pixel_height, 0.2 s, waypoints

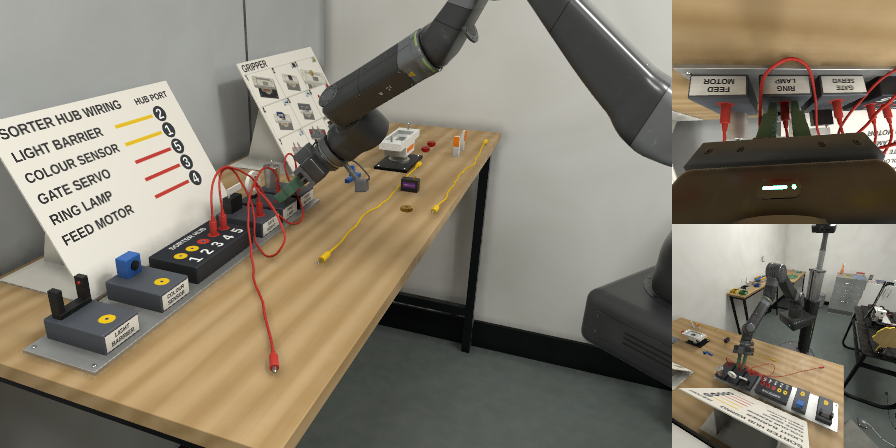R -105 411 1136, -71 68 17, -23 0 -97, 18. Base. Camera 465, 0 39 92, 100 0 0

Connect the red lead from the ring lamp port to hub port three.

R284191059500500500500 B500500500
